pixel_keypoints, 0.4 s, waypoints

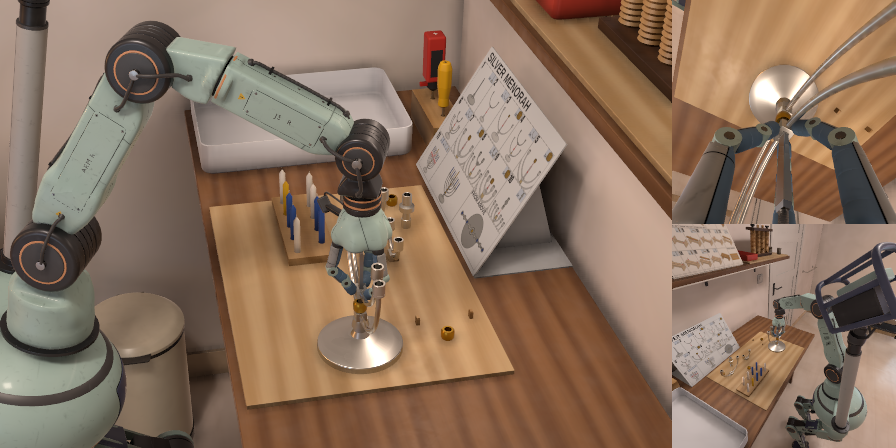R 40 100 1810, 0 84 54, 98 -11 16, 18, tips 0 -14 145, 15 10 146, -16 9 147. Base. Camera 1201, 0 -84 -54

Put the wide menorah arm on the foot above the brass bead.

R525499500516593501531591500t500505498i493497497m508497497
